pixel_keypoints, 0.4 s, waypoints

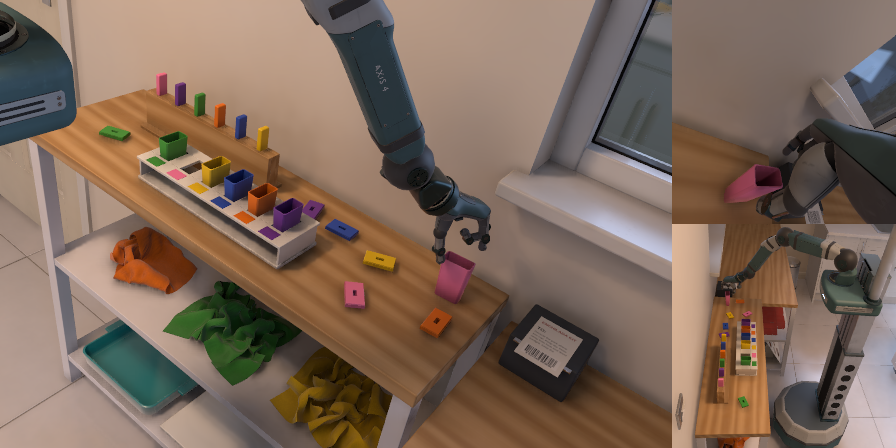R 216 45 1081, 5 82 58, 93 -26 28, 44, tips 15 6 124, 15 87 126, 6 44 74. Camera 737, 15 -80 -58

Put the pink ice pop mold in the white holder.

R635470475607539508641539491t500500501i500500500m500500500
